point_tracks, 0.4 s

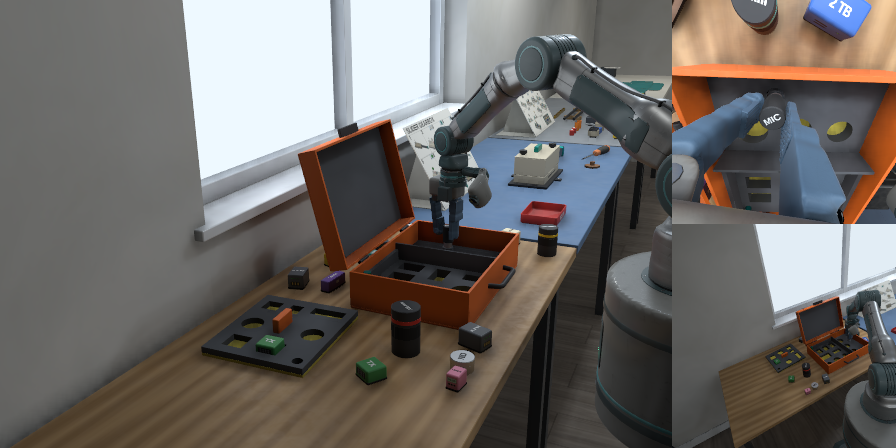R 302 26 1761, 4 95 31, 72 19 -66, 26. Base. Camera 685, -3 -95 -32
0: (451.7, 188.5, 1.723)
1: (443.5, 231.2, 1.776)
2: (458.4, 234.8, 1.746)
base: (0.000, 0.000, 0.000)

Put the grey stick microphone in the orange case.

0: (451.5, 188.5, 1.723)
1: (441.7, 230.8, 1.779)
2: (459.8, 235.2, 1.742)
